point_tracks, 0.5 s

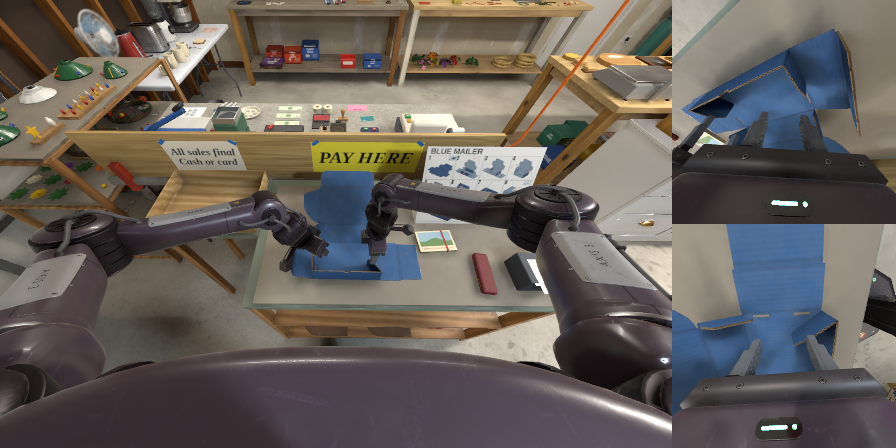R 123 93 766, 1 57 82, 0 82 -57, 64. L -56 81 727, 27 33 90, -83 -40 40, 45. Base. Head 0 55. Camera 774, 0 -57 -82
0: (376.2, 231.2, 0.667)
1: (370.0, 239.7, 0.790)
2: (372.3, 261.6, 0.741)
10: (302.9, 237.7, 0.619)
11: (309.9, 243.5, 0.740)
12: (325.8, 252.3, 0.714)
base: (0.000, 0.000, 0.000)
head: (0.000, 0.961)

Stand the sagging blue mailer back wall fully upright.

0: (376.0, 231.7, 0.669)
1: (369.7, 239.9, 0.792)
2: (372.0, 261.9, 0.744)
10: (322.2, 247.0, 0.618)
11: (336.5, 253.2, 0.731)
12: (341.6, 271.0, 0.693)
